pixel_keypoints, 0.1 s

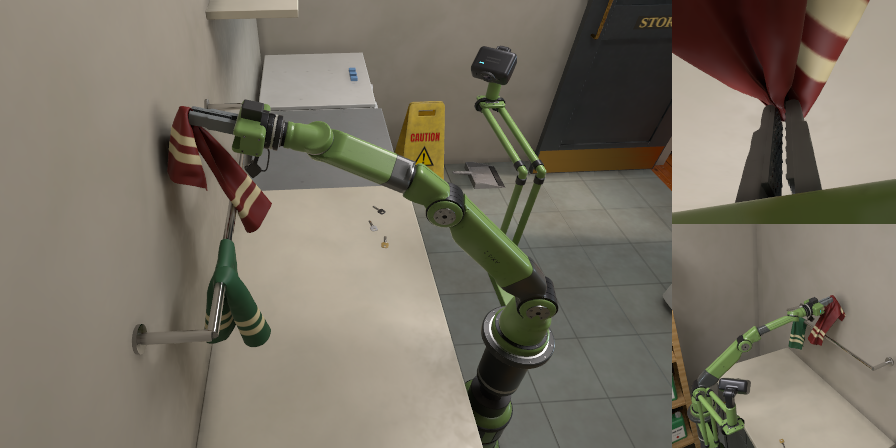R -260 -192 792, -97 -17 -16, 0 68 -73, 6. Camera 984, 0 -73 -68

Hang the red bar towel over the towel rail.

R419356500353332499350341503
